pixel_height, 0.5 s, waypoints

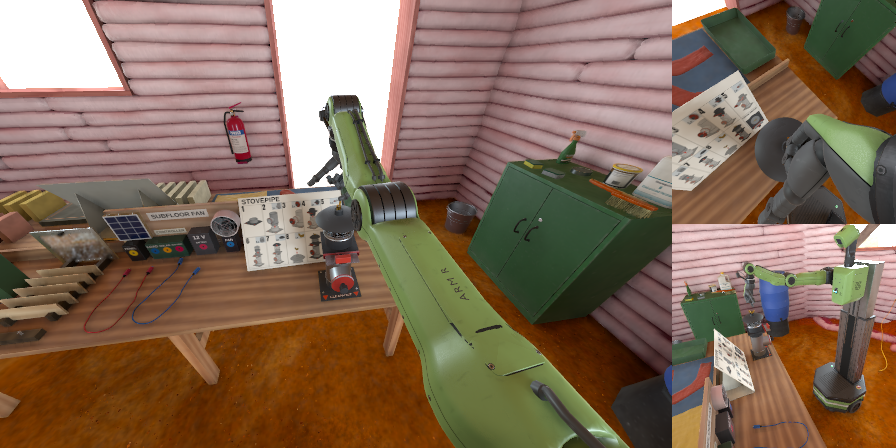R -26 309 597, -58 81 -14, 72 58 39, 32, tips 15 -12 123, 19 30 83, 5 40 64, -12 85 117. Base. Head -18 36. Camera 732, 0 59 81, 100 0 0

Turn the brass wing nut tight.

R326191416500496499502t500500500i500504489m500500500r500512504 B500500500
